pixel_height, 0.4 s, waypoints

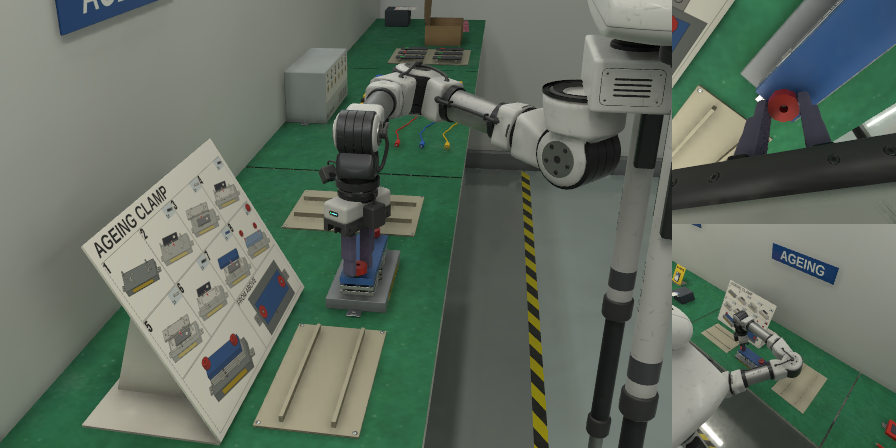R 26 584 1171, 0 100 0, 67 0 74, 30. Base. Camera 657, -1 40 92, 100 2 0

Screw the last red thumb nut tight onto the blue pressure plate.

R357263073500607499489 B500500500
